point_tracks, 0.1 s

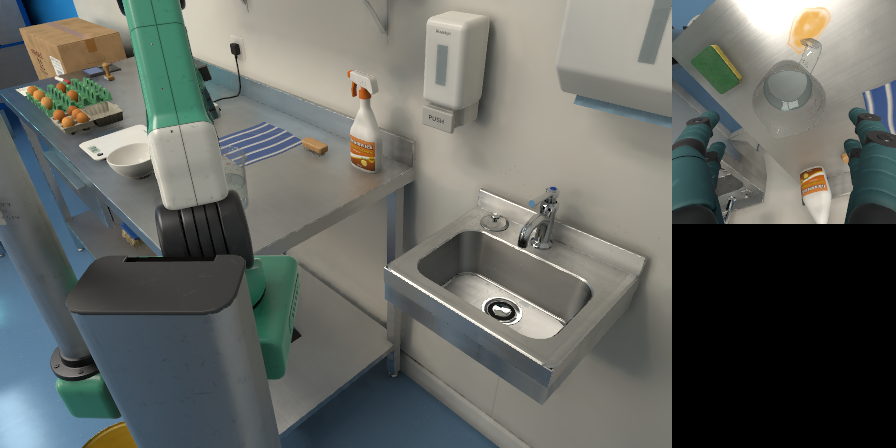R -300 -224 1160, 23 78 58, -20 -54 82, 126, tips 19 -73 147, 18 74 147, -18 74 147, -18 -74 146. Camera 1586, -6 -82 -57
0: (185.0, 77.4, 1.091)
1: (205.7, 139.3, 1.101)
2: (206.1, 115.1, 1.220)
3: (0.019, -0.073, 0.147)
4: (0.018, 0.074, 0.147)
5: (-0.018, 0.074, 0.147)
6: (-0.018, -0.074, 0.146)

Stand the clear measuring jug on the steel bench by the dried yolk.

0: (182.8, 72.0, 1.084)
1: (203.6, 134.4, 1.093)
2: (204.2, 110.6, 1.213)
3: (0.019, -0.074, 0.147)
